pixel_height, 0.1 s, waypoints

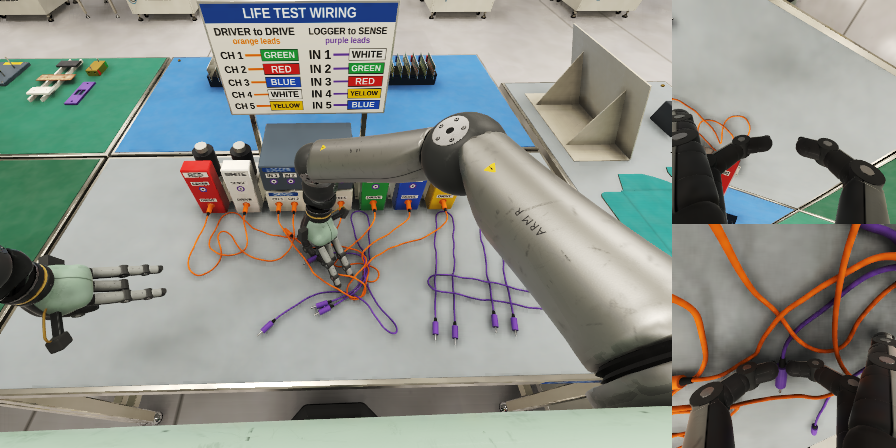R -50 691 401, -7 97 -23, 72 -11 -69, 6, tips 0 -15 128, 23 97 134, 0 9 130, -23 98 133. L -425 540 219, 2 97 22, -92 11 -37, 24, tips 0 22 129, 23 -100 131, 0 -20 130, -23 -103 129. Base. Head -2 53. Camera 693, 0 80 60, 100 0 0

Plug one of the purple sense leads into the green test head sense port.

R315257008500500500494t500507496i500493505m500489494r500494505 L106302153500500500499t500500500i500497497m500500500r500501501 B500500500 E501499
